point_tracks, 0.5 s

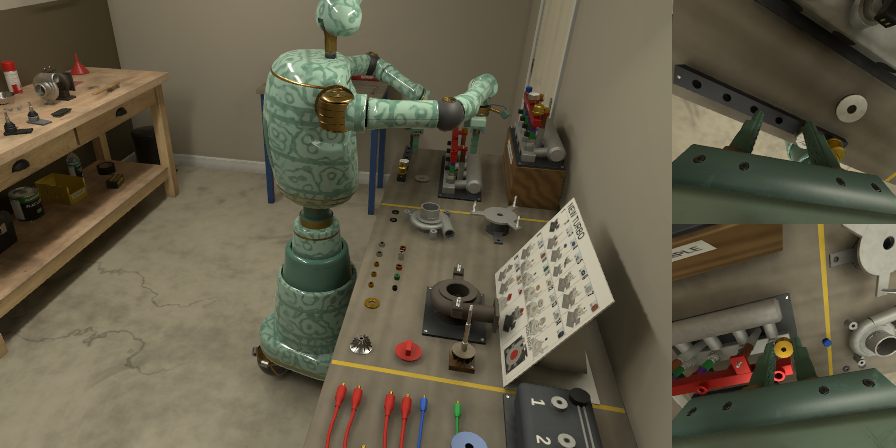R 474 -262 1762, -1 87 50, -21 49 -85, 24. L 312 -309 2057, -1 87 50, 2 50 -87, 56. Base. Camera 851, 0 -86 -50
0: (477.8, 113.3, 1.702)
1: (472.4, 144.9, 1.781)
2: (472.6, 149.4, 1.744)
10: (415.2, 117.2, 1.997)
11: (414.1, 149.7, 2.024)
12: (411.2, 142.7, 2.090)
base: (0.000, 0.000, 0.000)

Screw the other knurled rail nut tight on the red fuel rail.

0: (473.0, 100.9, 1.741)
1: (467.5, 133.5, 1.810)
2: (468.9, 135.5, 1.792)
10: (409.3, 120.1, 1.968)
11: (413.8, 152.3, 2.001)
12: (400.3, 146.5, 2.054)
